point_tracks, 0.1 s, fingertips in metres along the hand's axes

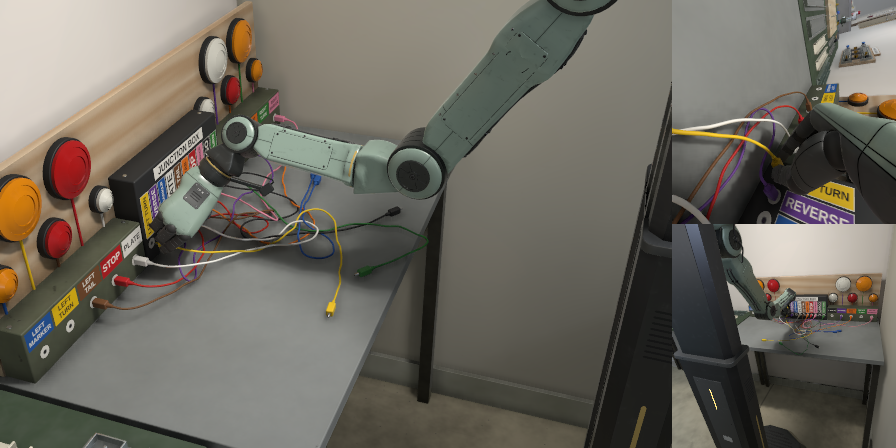R -325 34 1495, -55 47 69, -37 61 -70, 0, tips 19 43 148, 22 70 150, 8 54 76, -13 51 67. Base. Camera 880, -1 -84 -54
0: (194.0, 210.8, 1.412)
1: (170.5, 237.2, 1.502)
2: (165.2, 243.6, 1.488)
3 thumb: (0.019, 0.043, 0.148)
4 index: (0.022, 0.070, 0.150)
5 middle: (0.008, 0.054, 0.076)
6 ring: (-0.013, 0.051, 0.067)
base: (0.000, 0.000, 0.000)

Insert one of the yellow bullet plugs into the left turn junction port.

0: (192.8, 211.1, 1.413)
1: (169.7, 237.4, 1.503)
2: (164.3, 243.8, 1.489)
3 thumb: (0.022, 0.060, 0.142)
4 index: (0.024, 0.053, 0.144)
5 middle: (0.008, 0.053, 0.076)
6 ring: (-0.013, 0.051, 0.068)
